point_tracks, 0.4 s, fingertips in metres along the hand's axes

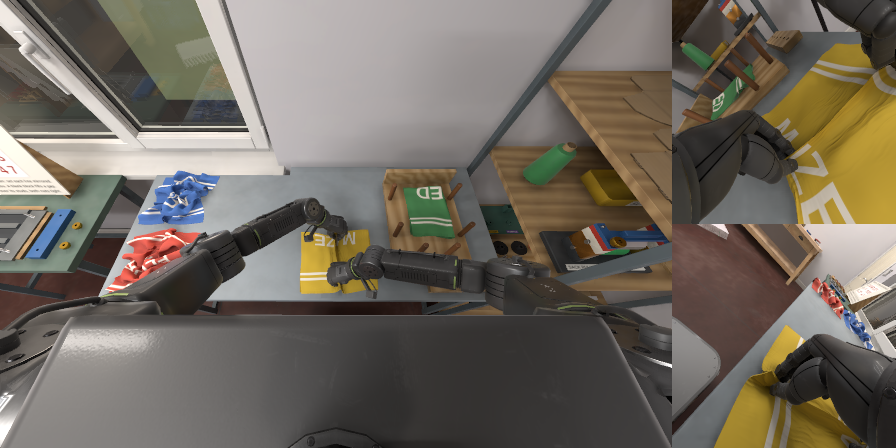R 5 194 743, 0 46 89, -100 1 -1, 0, tips 13 28 105, 20 41 105, 7 41 105, -8 35 48, -18 33 44. L 6 49 822, 0 47 88, -100 1 -1, 1, tips 13 -29 104, 19 -41 105, 4 -44 104, -8 -35 49, -18 -33 44. Base. Head 0 62. Camera 761, 0 -47 -88
0: (336.6, 271.8, 0.636)
1: (339.5, 281.5, 0.743)
2: (333.3, 281.6, 0.743)
3 thumb: (0.013, 0.028, 0.105)
4 index: (0.020, 0.041, 0.105)
5 middle: (0.007, 0.041, 0.105)
6 ring: (-0.008, 0.035, 0.048)
7 little: (-0.018, 0.033, 0.044)
10: (336.9, 220.6, 0.716)
11: (333.7, 236.3, 0.822)
12: (339.4, 236.2, 0.822)
13 thumb: (0.013, -0.029, 0.104)
14 index: (0.019, -0.041, 0.105)
15 middle: (0.004, -0.044, 0.104)
16 ring: (-0.008, -0.035, 0.049)
17 little: (-0.018, -0.033, 0.044)
base: (0.000, 0.000, 0.000)
head: (0.001, 1.081)

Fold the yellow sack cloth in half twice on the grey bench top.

0: (339.3, 272.3, 0.639)
1: (341.7, 282.1, 0.745)
2: (335.7, 282.2, 0.745)
3 thumb: (0.015, 0.050, 0.097)
4 index: (0.017, 0.032, 0.102)
5 middle: (0.004, 0.031, 0.100)
6 ring: (-0.008, 0.036, 0.047)
7 little: (-0.018, 0.034, 0.043)
10: (338.9, 221.0, 0.718)
11: (335.5, 236.6, 0.824)
12: (340.9, 236.6, 0.824)
13 thumb: (0.014, -0.045, 0.097)
14 index: (0.017, -0.033, 0.101)
15 middle: (0.004, -0.038, 0.101)
16 ring: (-0.008, -0.036, 0.047)
17 little: (-0.018, -0.034, 0.043)
